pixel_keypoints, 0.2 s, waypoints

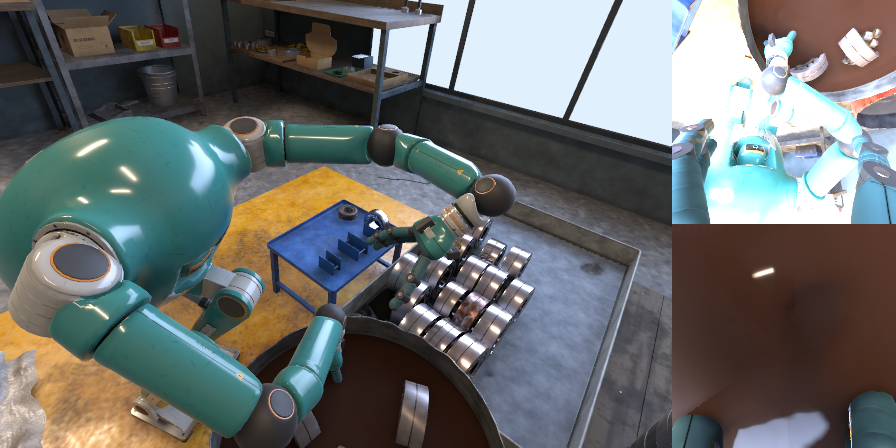R -26 402 930, -5 80 59, -59 -51 63, 42, tips 0 -29 145, 12 29 147, -12 29 146. L 92 89 680, -74 59 33, 13 61 -78, 126, tips 0 82 141, 12 -81 143, -12 -81 143. Base. Camera 1114, 5 -80 -60

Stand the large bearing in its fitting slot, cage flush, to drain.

R491692511497747508482716513t500497500i500501500m500502500 L598514500555610504538533497t500501500i500500500m500500500 B500500500
